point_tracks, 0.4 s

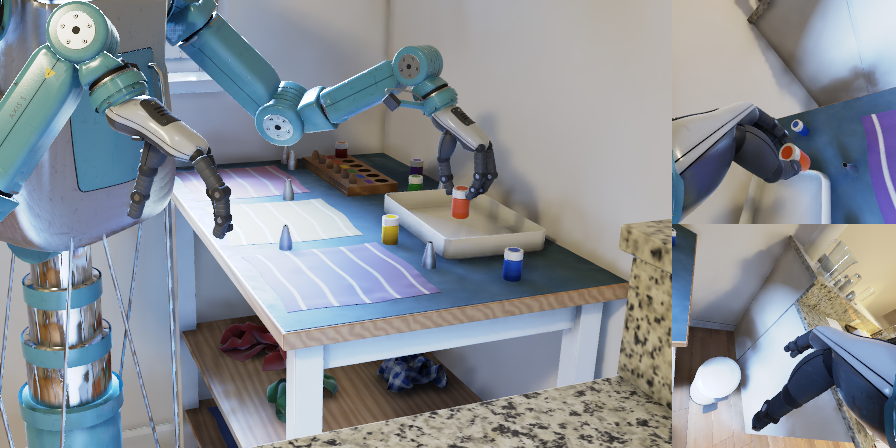R -179 -9 969, -2 95 31, 92 14 -37, 96, tips 15 -12 123, 21 106 124, 4 106 125. L 212 -57 1420, -2 95 31, -84 -19 52, 23, tips 15 -24 124, 21 -62 126, 4 -63 125. Base. Camera 508, 2 -95 -31
0: (173.8, 110.6, 0.932)
1: (135.3, 208.4, 0.991)
2: (221.9, 222.6, 0.947)
3: (0.015, -0.012, 0.123)
4: (0.021, 0.106, 0.124)
5: (0.004, 0.106, 0.125)
10: (467.2, 117.4, 1.383)
11: (450.4, 186.5, 1.431)
12: (474.0, 190.8, 1.409)
13: (0.015, -0.024, 0.124)
14: (0.021, -0.062, 0.126)
15: (0.004, -0.063, 0.125)
base: (0.000, 0.000, 0.000)

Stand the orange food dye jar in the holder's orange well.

0: (173.8, 110.5, 0.932)
1: (135.2, 208.3, 0.991)
2: (221.8, 222.4, 0.947)
10: (444.0, 107.4, 1.457)
11: (432.1, 174.3, 1.500)
12: (447.4, 176.4, 1.489)
13: (0.016, -0.035, 0.121)
14: (0.020, -0.054, 0.123)
15: (0.004, -0.061, 0.124)
